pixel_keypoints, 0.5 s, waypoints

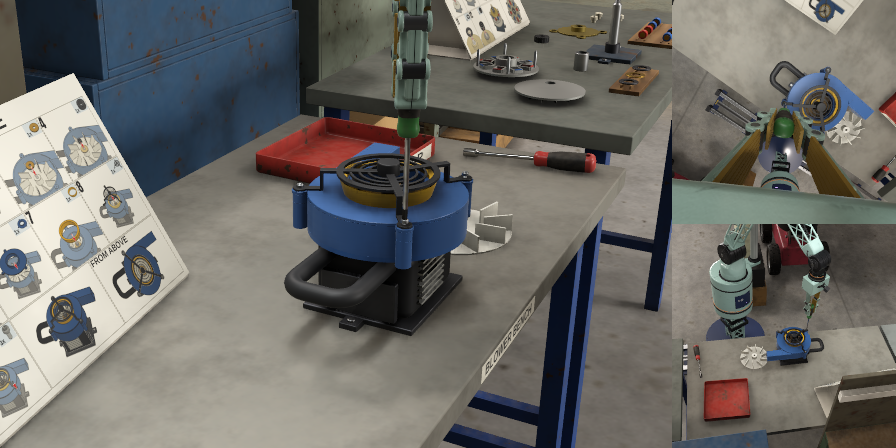R 79 -153 1067, 0 91 41, -3 -41 91, 30. Base. Camera 603, 0 -92 -40

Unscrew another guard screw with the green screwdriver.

R578128502581289517566284485 B500500500
